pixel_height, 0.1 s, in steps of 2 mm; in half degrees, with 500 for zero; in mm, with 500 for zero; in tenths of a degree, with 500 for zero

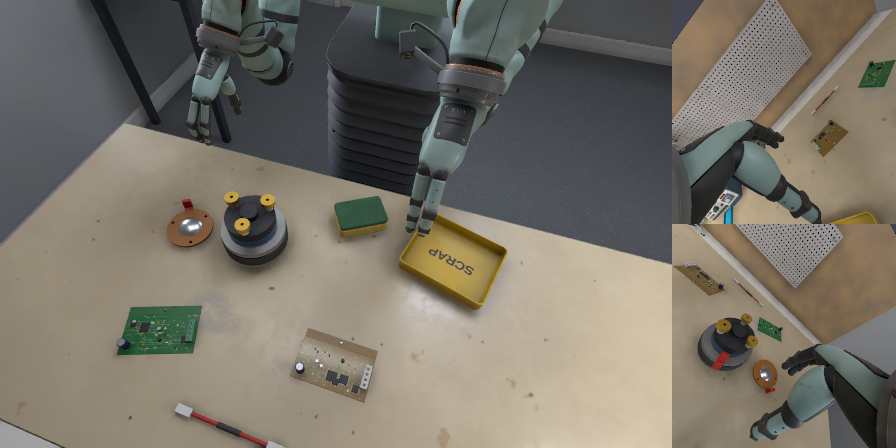R -191 427 506, 0 100 1, -48 1 -88, 74, tips 13 -4 105, 18 82 106, 3 83 105. L 112 342 282, 0 100 0, 32 0 95, 81, tips 13 10 103, 18 -89 104, 3 -90 105. Base. Camera 1353, 1 82 57, 100 -2 0

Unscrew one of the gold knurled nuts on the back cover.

R225146457500529501480t500512500i500489500m500488500 L423193505 B500500500
